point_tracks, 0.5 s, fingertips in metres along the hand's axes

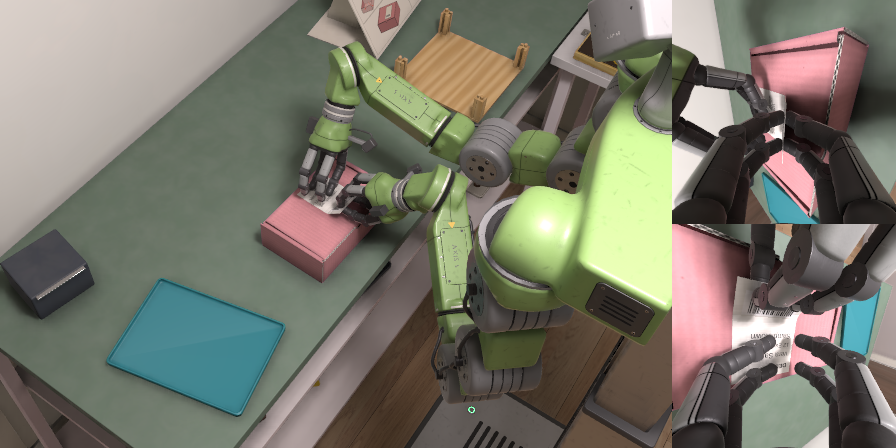R -35 -69 1641, -25 89 38, -38 27 -89, 20, tips 19 -16 145, 18 20 147, -18 20 146, -18 -16 145. L 28 -44 1622, -62 4 78, 52 77 37, 0, tips 18 6 146, 18 -6 146, -18 -7 146, -18 5 146. Base. Camera 1365, 3 -60 -80
0: (332.0, 131.5, 1.595)
1: (321.0, 185.9, 1.659)
2: (313.0, 190.7, 1.623)
3 thumb: (0.019, -0.016, 0.145)
4 index: (0.018, 0.020, 0.147)
5 middle: (-0.018, 0.020, 0.146)
6 ring: (-0.018, -0.016, 0.145)
10: (390.7, 196.1, 1.528)
11: (351.9, 204.3, 1.626)
12: (346.6, 196.3, 1.619)
13 thumb: (0.018, 0.006, 0.146)
14 index: (0.018, -0.006, 0.146)
15 middle: (-0.018, -0.007, 0.146)
16 ring: (-0.018, 0.005, 0.146)
base: (0.000, 0.000, 0.000)

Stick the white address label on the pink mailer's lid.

0: (335.8, 136.0, 1.597)
1: (322.4, 188.0, 1.667)
2: (313.3, 194.5, 1.622)
3 thumb: (0.018, -0.025, 0.148)
4 index: (0.018, 0.020, 0.146)
6 ring: (-0.018, -0.026, 0.148)
10: (390.4, 193.9, 1.526)
11: (351.3, 202.5, 1.623)
12: (346.6, 193.9, 1.616)
13 thumb: (0.018, 0.007, 0.146)
14 index: (0.018, -0.007, 0.146)
15 middle: (-0.018, -0.008, 0.146)
16 ring: (-0.018, 0.007, 0.147)
